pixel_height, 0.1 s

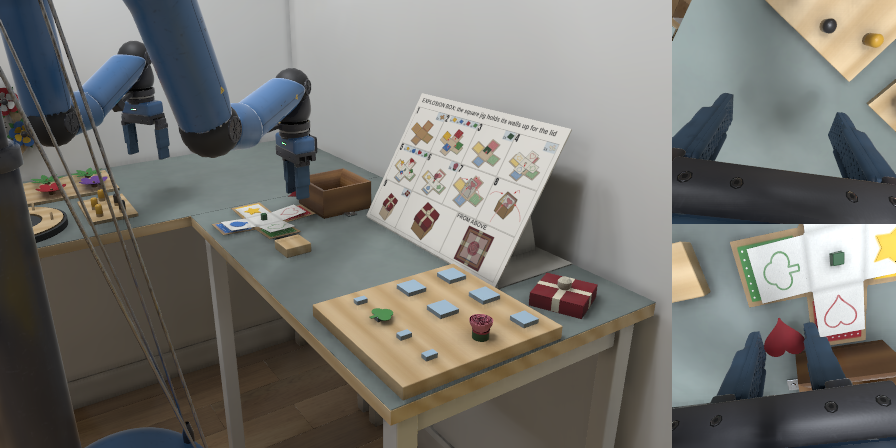R -97 449 1323, 0 100 -1, -50 1 87, 39. L -471 405 1520, 0 100 0, -86 0 51, 94. Base. Camera 533, -1 37 93, 100 3 0

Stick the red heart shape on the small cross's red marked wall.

R290185078501500500497 L147150128 B500500500
